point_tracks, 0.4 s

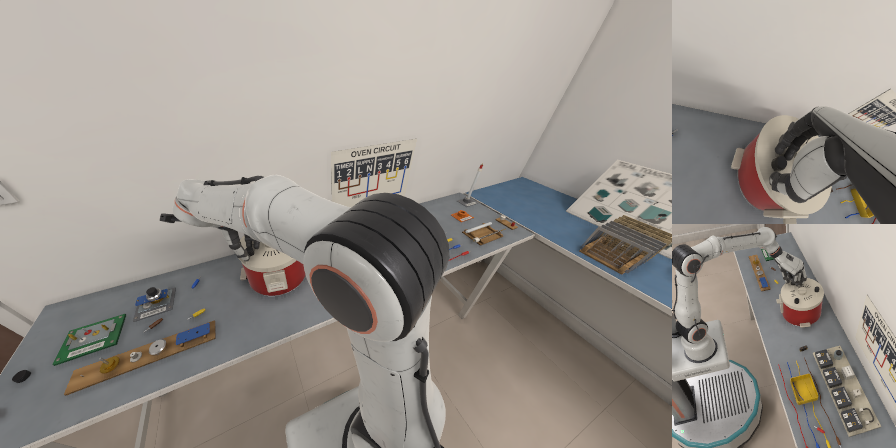R -280 82 720, 2 80 60, 9 -60 80, 33, tips 21 39 177, 34 93 178, 9 94 178, -14 57 92, -31 55 83. Camera 682, 0 -79 -61
0: (237.6, 218.1, 0.648)
1: (244.7, 254.3, 0.699)
2: (251.3, 243.0, 0.741)
3: (0.021, 0.039, 0.177)
4: (0.034, 0.093, 0.178)
5: (0.009, 0.094, 0.178)
6: (-0.014, 0.057, 0.092)
7: (-0.031, 0.055, 0.083)

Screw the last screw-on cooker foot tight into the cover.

0: (238.4, 218.3, 0.647)
1: (249.6, 253.8, 0.700)
2: (247.1, 243.6, 0.738)
3: (0.021, 0.040, 0.177)
6: (-0.014, 0.057, 0.094)
7: (-0.030, 0.056, 0.084)
